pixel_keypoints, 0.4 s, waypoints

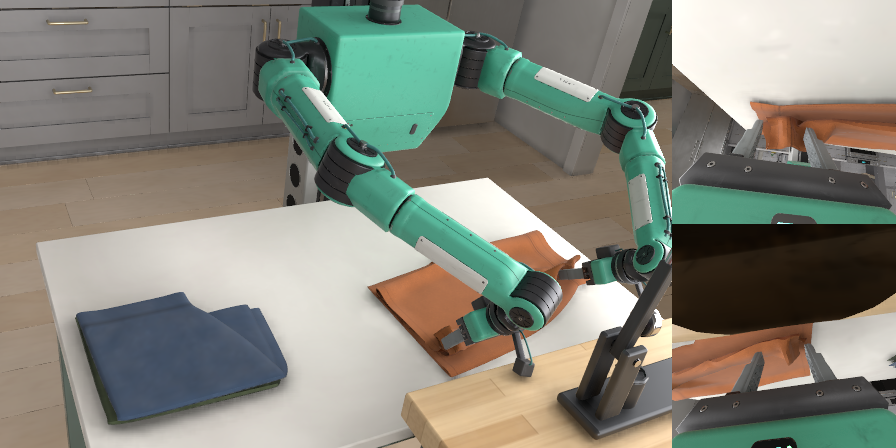R 230 203 1319, -37 40 84, -87 17 -47, 60. L 510 100 1562, -46 12 88, -86 17 -48, 60. Base. Camera 885, 12 -84 -53

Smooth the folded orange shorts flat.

R672613477653643477617659476 L796544473738567474765556475 B500500500
